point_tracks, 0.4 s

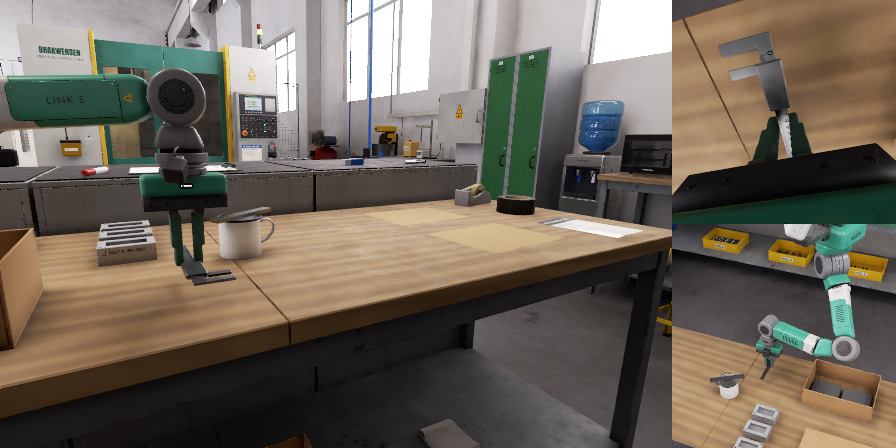R -219 47 587, -1 98 21, -88 9 -47, 16. Base. Camera 235, 0 -98 -21
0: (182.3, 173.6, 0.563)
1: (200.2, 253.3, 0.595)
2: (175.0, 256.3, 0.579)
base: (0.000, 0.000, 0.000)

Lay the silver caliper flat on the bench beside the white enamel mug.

0: (250.2, 182.0, 0.620)
1: (258.8, 254.7, 0.650)
2: (246.8, 256.3, 0.640)
